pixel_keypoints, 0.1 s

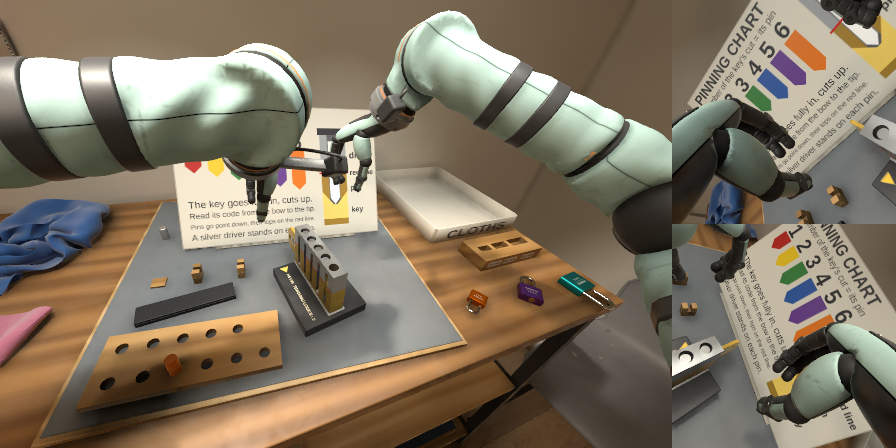R 20 -72 433, -7 87 49, -74 -37 56, 27, tips 12 20 105, 18 59 105, 4 60 106. L -114 -28 388, -20 74 64, 31 67 -67, 28, tips 13 -19 105, 18 -59 105, 3 -60 105. Base. Head -16 17. Camera 373, 9 -82 -57

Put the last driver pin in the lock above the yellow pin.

R520317499524441496499428503t500500500i500500500m500500500 L387340547394471536394444536t500500500i500499500m500500500 B500500500
